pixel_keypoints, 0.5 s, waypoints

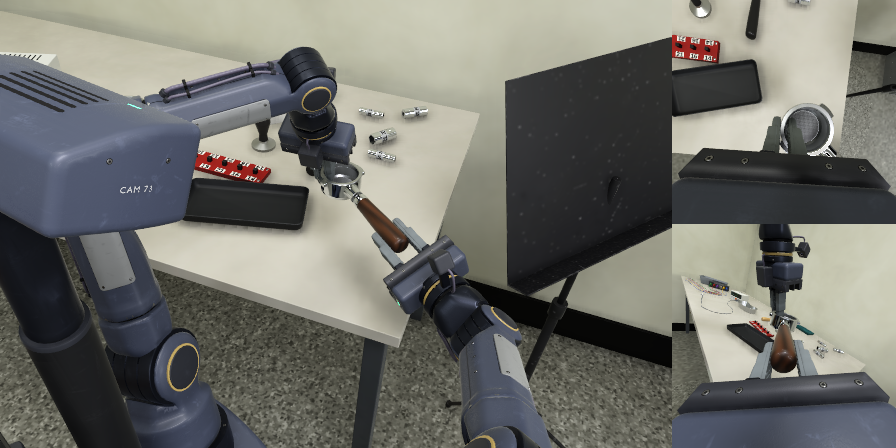R 82 16 864, -48 -59 64, 82 -57 9, 29. L -20 -87 962, 9 48 87, 95 23 -23, 9. Base. Camera 761, 4 -75 -66

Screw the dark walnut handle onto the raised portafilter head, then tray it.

R598590499547510493555514504 L479357499493424501482420499 B500500500
